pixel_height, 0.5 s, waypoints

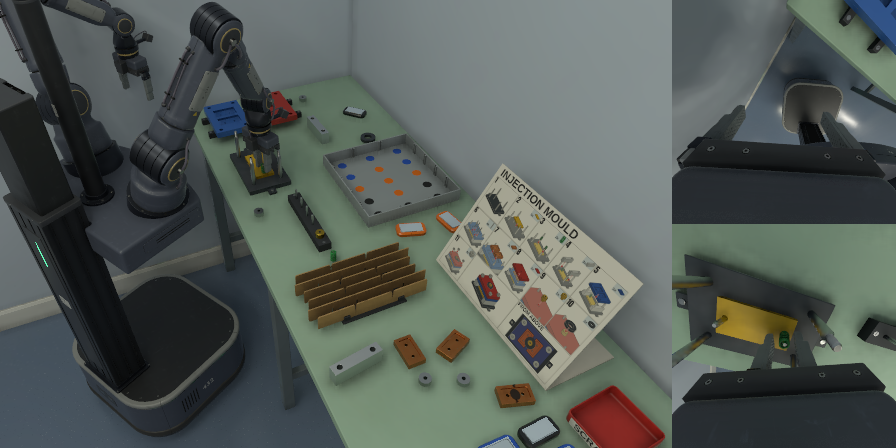R -219 1006 1370, 0 100 0, 73 0 -68, 29. L -636 898 1626, 0 100 0, 80 0 -60, 110. Base. Camera 1058, 0 67 74, 100 0 0

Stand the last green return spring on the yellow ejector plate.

R261145127500503500500 L137089160500500500500 B500500500
